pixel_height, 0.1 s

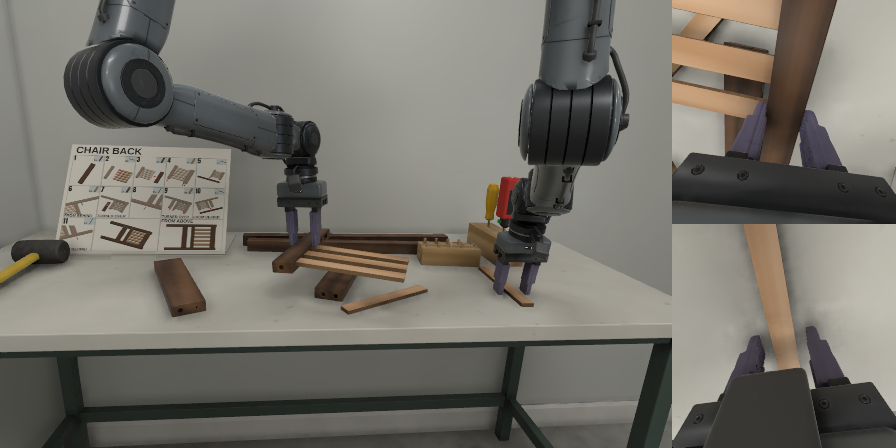R 396 335 802, -1 99 14, 100 0 7, 50. L -58 244 809, 7 100 -2, -97 7 25, 39. Base. Camera 349, 1 25 97, 100 -4 0

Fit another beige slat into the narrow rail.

R511286014500500500460 L304238106500500500461 B500500500
